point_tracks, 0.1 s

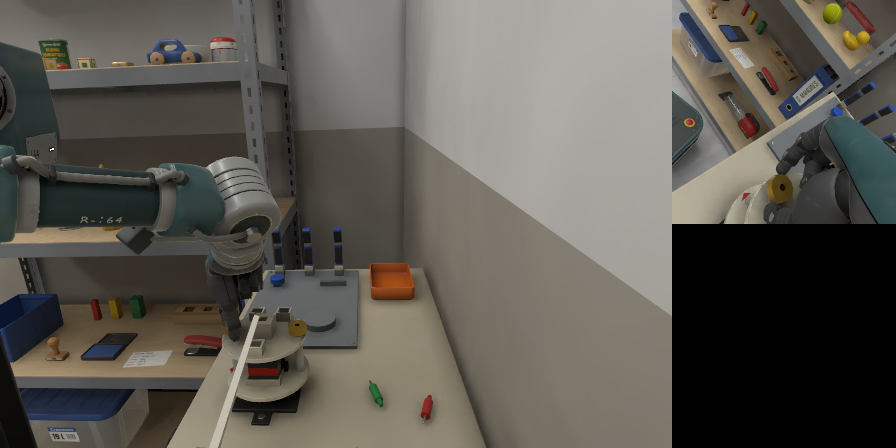R -147 137 560, 3 95 31, -37 -28 89, 16, tips 13 25 124, 18 69 125, 7 44 68, -10 41 60, -22 41 54. Base. Camera 397, -4 -95 -30
0: (218.8, 240.7, 0.523)
1: (231.0, 328.5, 0.544)
2: (227.4, 315.7, 0.576)
3: (0.013, 0.025, 0.124)
4: (0.018, 0.069, 0.125)
5: (0.007, 0.044, 0.068)
6: (-0.010, 0.041, 0.060)
7: (-0.022, 0.041, 0.054)
base: (0.000, 0.000, 0.000)

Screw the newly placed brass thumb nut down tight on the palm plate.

0: (218.9, 240.6, 0.523)
1: (230.7, 327.1, 0.547)
2: (227.8, 316.8, 0.572)
3: (-0.001, 0.031, 0.124)
4: (0.032, 0.063, 0.125)
5: (0.007, 0.044, 0.070)
6: (-0.010, 0.041, 0.062)
7: (-0.022, 0.041, 0.056)
